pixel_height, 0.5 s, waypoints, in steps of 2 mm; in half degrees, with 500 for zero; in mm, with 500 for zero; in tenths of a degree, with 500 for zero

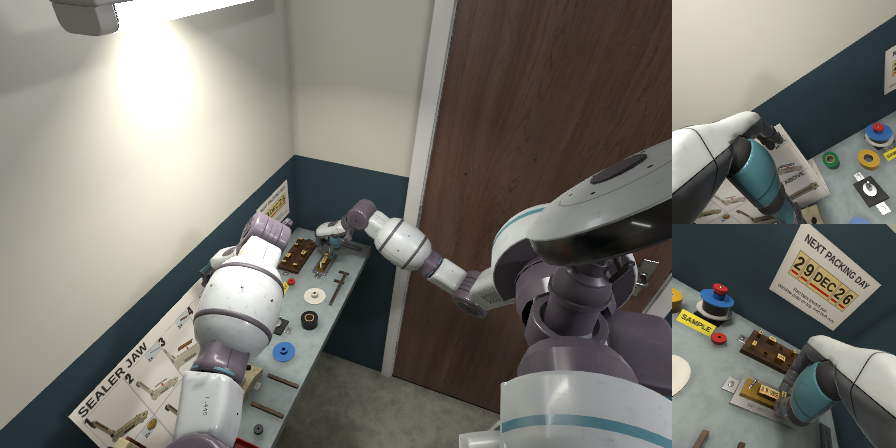R -23 978 1114, -4 100 3, -87 -5 48, 0, tips 21 44 153, 24 72 155, 9 55 79. L -243 733 693, 0 100 0, 94 0 -34, 119, tips 21 13 152, 30 -130 154, 6 -130 154. Base. Camera 1884, 1 60 80, 100 -1 0

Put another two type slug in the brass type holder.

R326254449t501513496i502487496m500500500 L237288575 B500500500
